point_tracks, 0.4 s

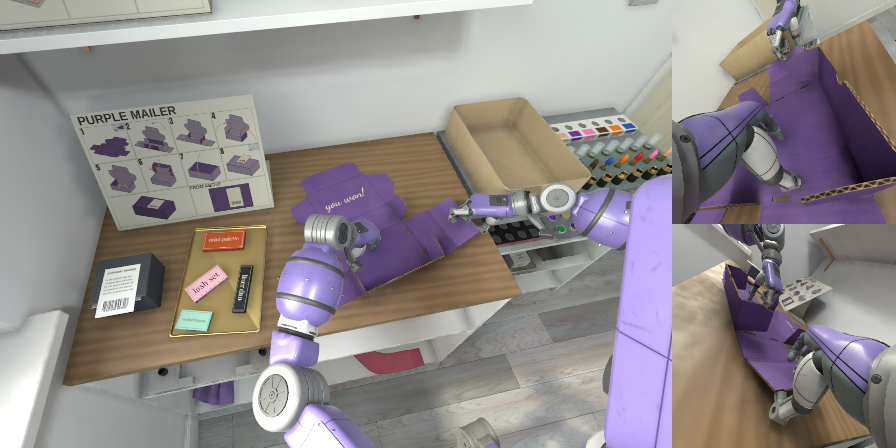R 334 6 876, -31 46 83, -93 -35 -15, 29, tips 16 16 107, 16 78 108, 6 44 74, -10 40 66. L 70 77 837, 0 57 82, -74 56 -38, 40, tips 15 -8 125, 15 -81 125, 6 -44 71, -10 -40 63. Base. Camera 1548, 0 -57 -82
0: (493.1, 202.0, 0.775)
1: (469.2, 228.4, 0.879)
2: (453.0, 221.9, 0.872)
3: (0.016, 0.016, 0.107)
4: (0.016, 0.078, 0.108)
5: (0.006, 0.044, 0.074)
6: (-0.010, 0.040, 0.066)
10: (366.2, 227.0, 0.739)
11: (354.1, 260.6, 0.826)
12: (370.8, 246.5, 0.849)
13: (0.015, -0.008, 0.125)
14: (0.015, -0.081, 0.125)
15: (0.006, -0.044, 0.071)
16: (-0.010, -0.040, 0.063)
base: (0.000, 0.000, 0.000)

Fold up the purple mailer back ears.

0: (495.9, 190.4, 0.739)
1: (466.7, 221.7, 0.837)
2: (450.8, 213.8, 0.826)
3: (0.017, 0.016, 0.107)
4: (0.016, 0.078, 0.107)
10: (365.7, 229.1, 0.745)
11: (353.4, 262.7, 0.831)
12: (370.7, 248.3, 0.855)
13: (0.015, -0.007, 0.125)
14: (0.015, -0.086, 0.125)
15: (0.006, -0.044, 0.067)
16: (-0.010, -0.041, 0.059)
